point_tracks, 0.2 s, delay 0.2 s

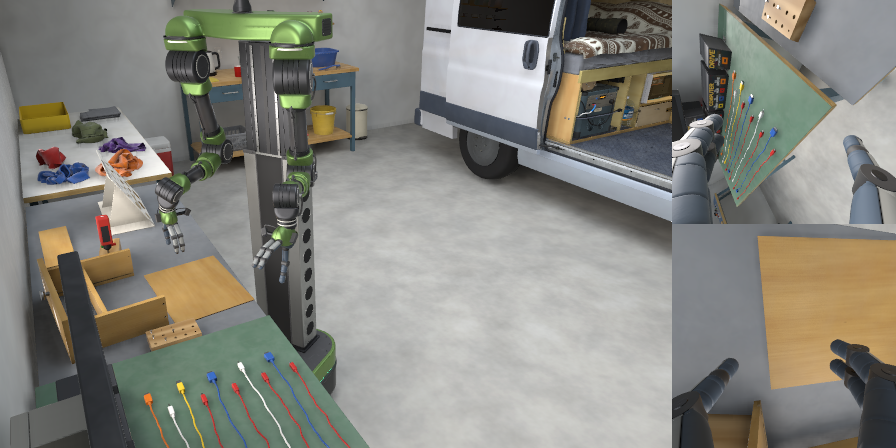R -611 78 2027, 8 94 32, 59 21 -78, 100, tips 0 -59 145, 12 58 147, -12 58 147. L -197 143 1635, -33 91 -25, 40 38 84, 126, tips 0 75 145, 12 -73 147, -12 -74 147. Base. Camera 1045, -1 -90 -43
0: (166.8, 213.5, 1.989)
1: (167.2, 240.0, 2.074)
2: (178.5, 247.7, 1.980)
3: (0.000, -0.059, 0.145)
4: (0.012, 0.058, 0.147)
5: (-0.012, 0.058, 0.147)
10: (284.1, 234.1, 1.664)
11: (281.5, 277.3, 1.696)
12: (257.5, 262.7, 1.573)
13: (0.000, 0.075, 0.145)
14: (0.012, -0.073, 0.147)
15: (-0.012, -0.074, 0.147)
base: (0.000, 0.000, 0.000)

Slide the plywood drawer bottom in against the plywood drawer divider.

0: (170.9, 214.0, 2.004)
1: (171.9, 240.2, 2.091)
2: (181.8, 248.2, 1.993)
10: (284.1, 234.2, 1.664)
11: (281.5, 277.4, 1.696)
12: (257.5, 262.8, 1.573)
13: (0.000, 0.075, 0.146)
14: (0.012, -0.074, 0.146)
15: (-0.012, -0.073, 0.147)
